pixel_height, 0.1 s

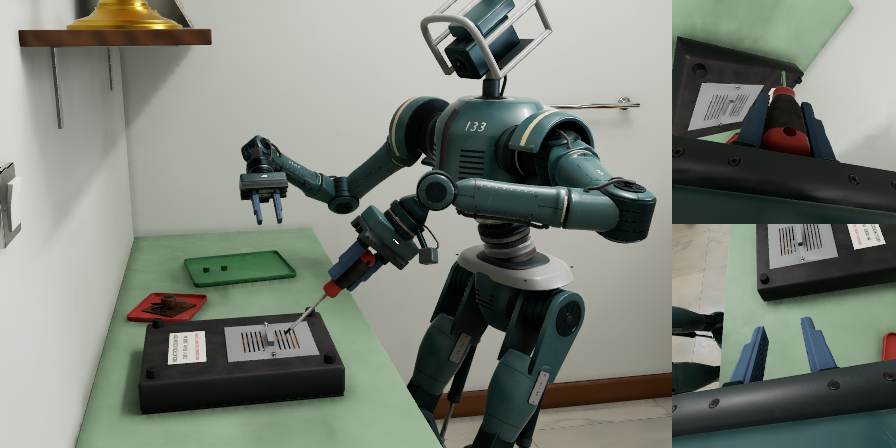R -159 428 1735, 20 65 -74, -97 -1 -26, 36. L 11 399 1201, -71 70 0, -63 -63 -45, 31. Base. Camera 659, 0 25 97, 100 1 0

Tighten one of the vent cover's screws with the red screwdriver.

R268217230 L342275261500500498469 B500500500
